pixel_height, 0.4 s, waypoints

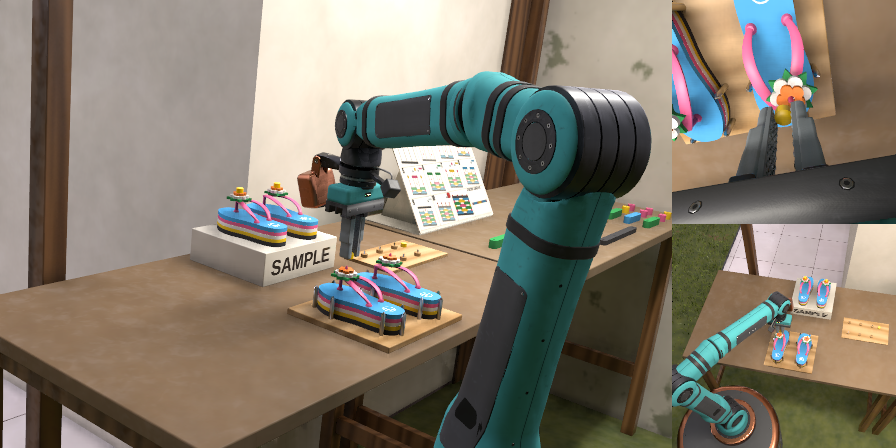R 68 394 1379, 0 100 1, -61 1 -79, 14. Camera 526, 3 25 97, 99 -11 0

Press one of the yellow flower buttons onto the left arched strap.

R348251129500500500486
